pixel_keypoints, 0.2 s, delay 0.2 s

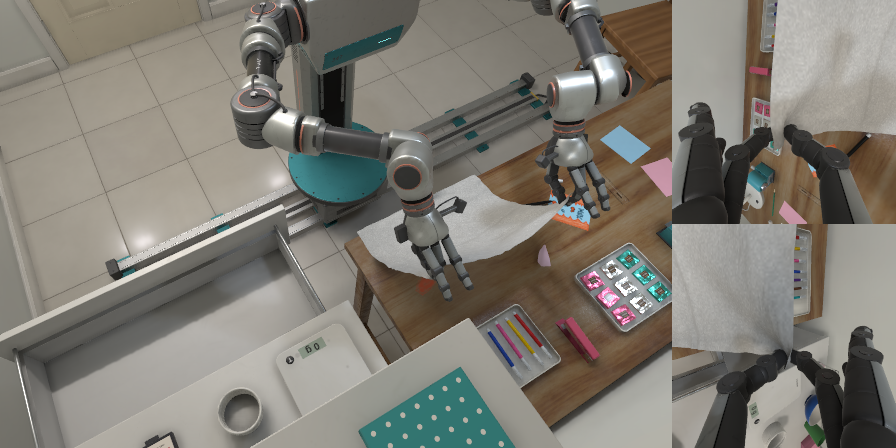R 196 94 947, 27 83 48, 42 35 -84, 0, tips 0 -5 143, 23 83 143, 0 6 149, -23 78 145. L 507 -58 1036, 18 87 46, -47 -33 82, 0, tips 0 8 146, 23 -87 141, 0 -7 148, -23 -78 145. Base. Camera 1857, 1 -49 -87

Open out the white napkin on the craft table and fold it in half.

R585496497594568496600574496t500532477i500505496m500447450r500500500 L731385497725459496733463496t500462472i500497499m500552452r500500500 B500500500
